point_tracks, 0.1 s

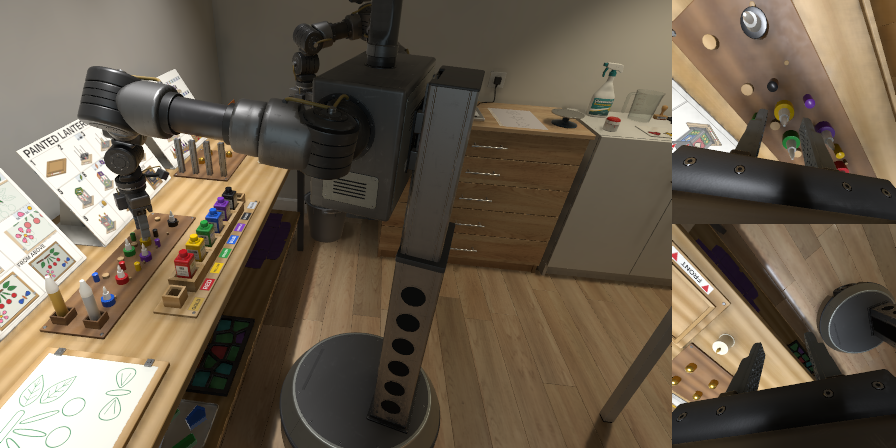R -112 -367 1479, -5 84 54, 86 31 -40, 50. L -515 13 1082, -5 84 54, 62 45 -65, 40. Base. Camera 668, 5 -84 -54
0: (304.5, 88.8, 1.414)
1: (296.2, 120.3, 1.494)
2: (312.3, 124.4, 1.465)
10: (131.9, 187.8, 1.017)
11: (145.3, 233.1, 1.063)
12: (138.3, 222.6, 1.102)
base: (0.000, 0.000, 0.000)

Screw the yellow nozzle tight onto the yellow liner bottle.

0: (304.4, 88.8, 1.414)
1: (296.2, 120.3, 1.494)
2: (312.2, 124.4, 1.465)
10: (134.2, 197.0, 1.031)
11: (147.3, 241.2, 1.077)
12: (140.3, 230.6, 1.116)
